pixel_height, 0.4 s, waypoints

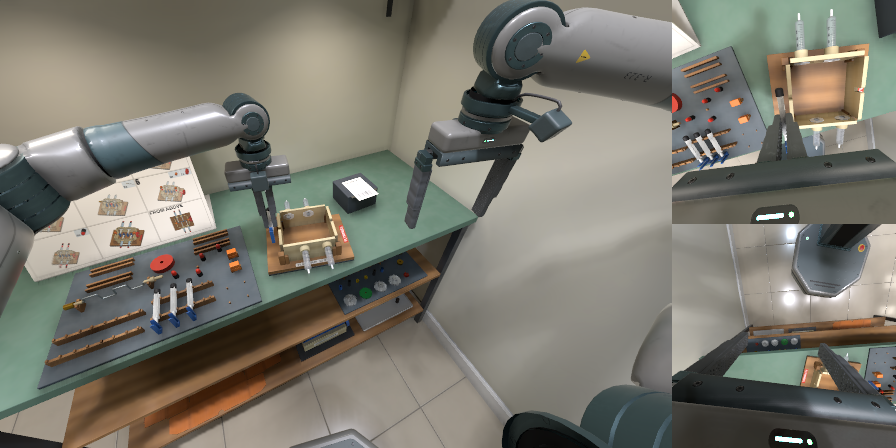R 201 304 350, 0 100 0, -97 0 -23, 128. L -167 435 472, 0 100 -1, 96 1 27, 8. Base. Head -13 43. Camera 577, 0 69 73, 100 0 0

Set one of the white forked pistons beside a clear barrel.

R445213272500500500500 L286216128501505500492
